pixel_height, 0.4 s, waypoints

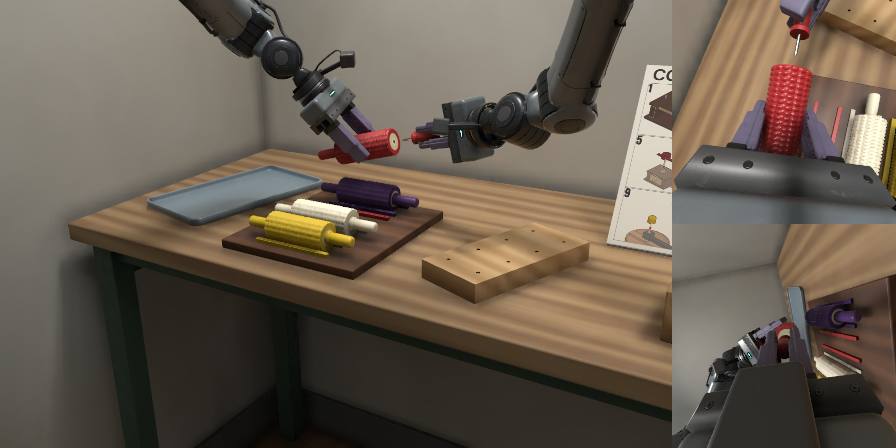R 144 297 1197, -55 28 79, 18 96 -21, 16. L 42 326 1252, 67 74 -8, -41 27 -87, 46. Base. Camera 459, -1 35 94, 100 3 0

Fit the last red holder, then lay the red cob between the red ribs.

R423135160500500500484 L365145134500500500490 B500500500
